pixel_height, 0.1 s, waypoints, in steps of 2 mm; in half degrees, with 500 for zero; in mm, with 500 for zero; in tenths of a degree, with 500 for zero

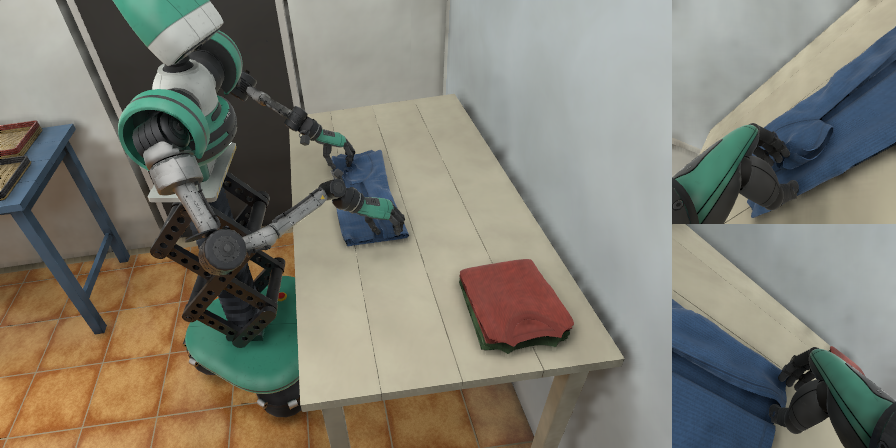R 46 916 1040, 19 98 2, 98 -19 9, 35, tips 15 22 124, 21 72 125, 4 72 125, -13 72 122, -27 74 110. L -81 913 1384, 10 99 1, -99 10 -9, 35, tips 15 -22 124, 21 -72 126, 4 -72 125, -12 -72 122, -28 -74 109. Base. Camera 1751, -7 65 76, 99 11 0

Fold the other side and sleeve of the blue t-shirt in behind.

R384227419500500503499t500499499i500500500m500500500r500499500l500500500 L336164418500500501501t500500500i500500499m500500501r500501500l500500500
